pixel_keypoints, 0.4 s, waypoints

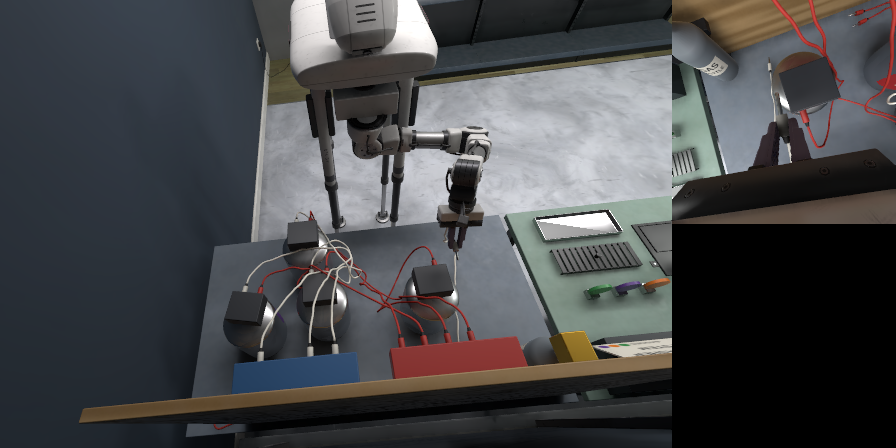R 347 57 915, 8 83 55, -100 4 8, 15. Base. Camera 1910, -9 -53 -84

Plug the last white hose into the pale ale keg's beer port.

R588471601589517596583519593
